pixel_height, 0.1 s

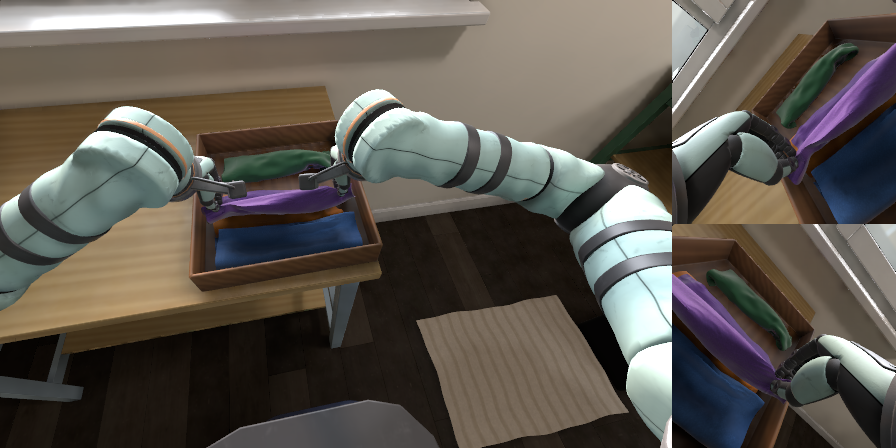R 27 390 322, 1 100 -7, -18 7 98, 0, tips 13 36 103, 17 47 104, 3 46 104. L -174 389 285, 1 100 -7, 18 -7 -98, 0, tips 13 -35 102, 18 -47 104, 4 -47 104. Base. Camera 494, 4 84 55, 100 -5 0

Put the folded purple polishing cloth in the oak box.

R340191100496500499500t500506498i500495498m500499500 L214205101496500499500t500495499i500504499m500501500 B500500500
